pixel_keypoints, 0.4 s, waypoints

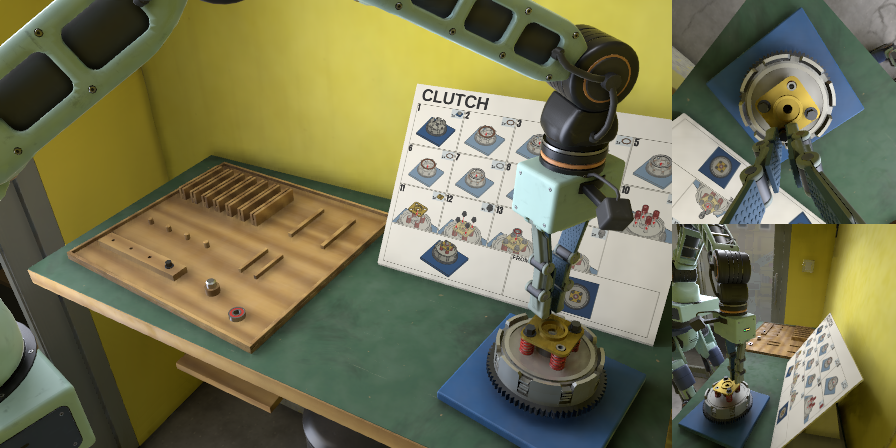R 252 88 714, 6 84 55, -89 29 -36, 9. Base. Camera 610, -6 -84 -54

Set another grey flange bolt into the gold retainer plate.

R724484502716607498701614505 B500500500
